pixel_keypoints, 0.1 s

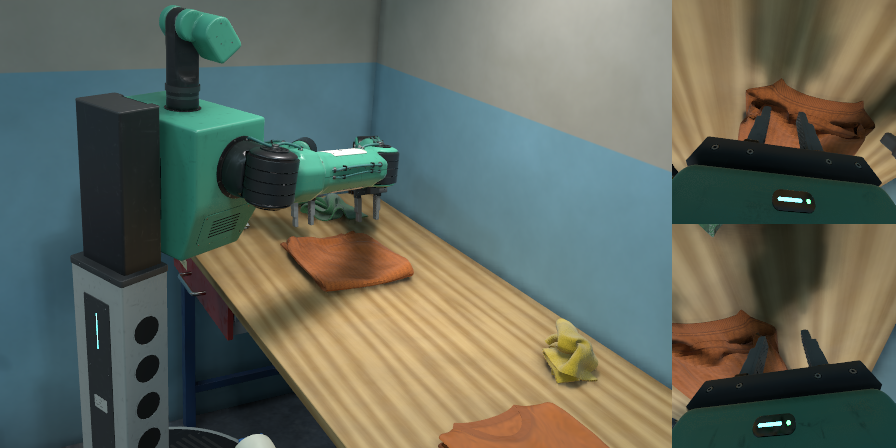R 95 -22 2313, 1 97 24, 88 -12 46, 50. L -96 -7 2230, 0 97 25, 89 -11 45, 38. Base. Camera 1696, 6 -93 -37

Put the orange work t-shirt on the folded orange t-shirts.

R528426497518486498538482498 L463433497473491498455495498 B499501500
